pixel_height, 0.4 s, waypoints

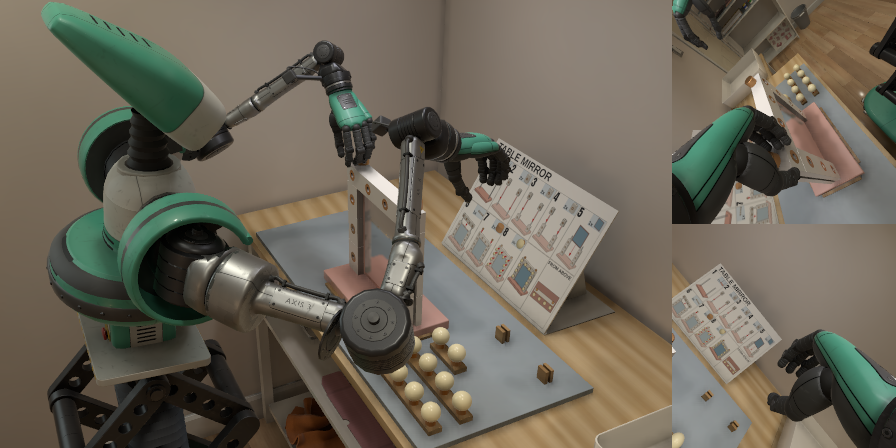R 229 608 1206, 31 94 13, 67 -31 67, 37, tips 15 21 124, 21 73 126, 4 72 126, -13 73 121, -27 75 109. L 6 698 1540, 2 100 2, -41 -1 91, 33, tips 15 -23 124, 21 -70 126, 4 -72 125, -13 -77 122, -27 -74 109. Base. Camera 1026, -1 49 87, 100 2 0

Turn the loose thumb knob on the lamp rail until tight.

R475185417500500500499t500500500m500500500r500500500l500501501 L365153327498500501499t500500500i500498500m500502500r501506499l500500500 B500501500
